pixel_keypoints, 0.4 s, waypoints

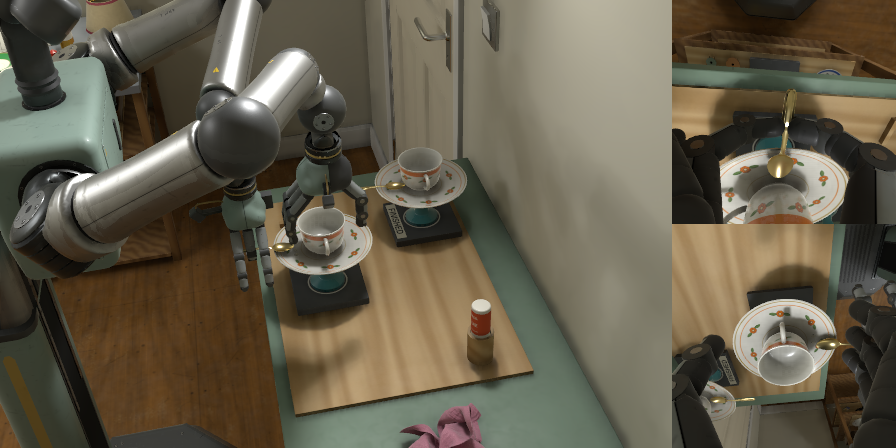R -17 -2 1507, 2 76 65, -99 13 -11, 104, tips 0 -61 145, 23 60 147, 0 60 147, -23 60 146. L -160 51 1640, 6 75 66, -19 -64 74, 2, tips 0 12 129, 23 -92 137, 0 -7 130, -23 -92 137. Base. Camera 1153, -8 -79 -61

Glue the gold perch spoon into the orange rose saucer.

R489419488527496488454510487t500498500i500500500m500500500r500500500 L406465500414534499415543501t500497498i500500500m500505497r500500500 B500499500
